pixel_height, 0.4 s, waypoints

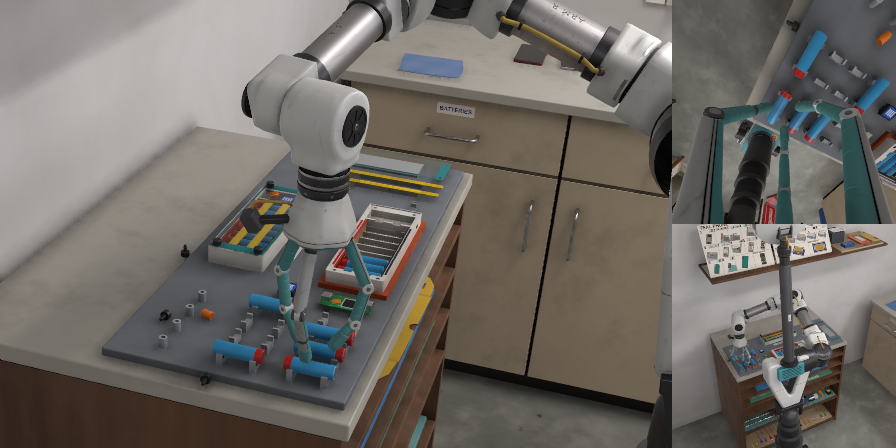R 19 698 1121, 0 100 1, 29 -1 96, 39, tips 0 -25 199, 22 13 200, -22 13 200. Base. Camera 757, 3 43 90, 100 -7 0

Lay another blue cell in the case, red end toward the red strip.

R312359035499500501499t500499500i500500500m500500500 B500500500
